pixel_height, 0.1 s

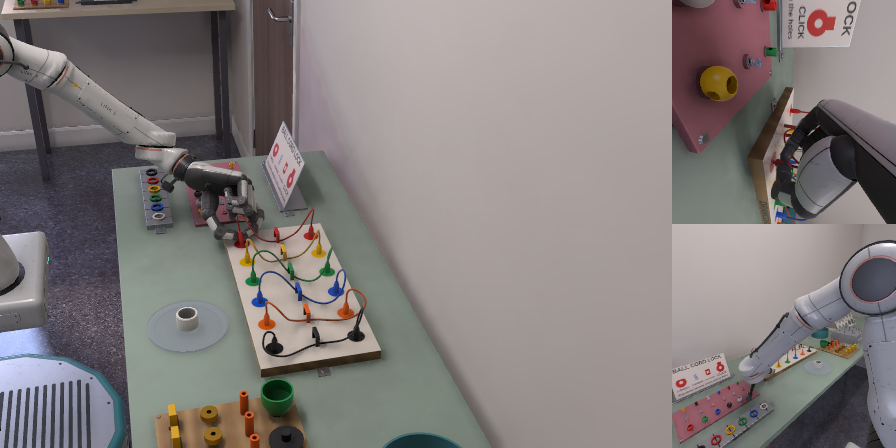R -174 963 1461, 32 57 -76, 93 -6 35, 0, tips 24 54 155, 26 80 158, 10 64 89, -14 61 80, -31 60 72. Base. Camera 1002, 2 53 85, 100 -4 0

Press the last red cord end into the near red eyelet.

R239242028500500501501t505525485i506473482m500500500r499500500l500500500 B500500500
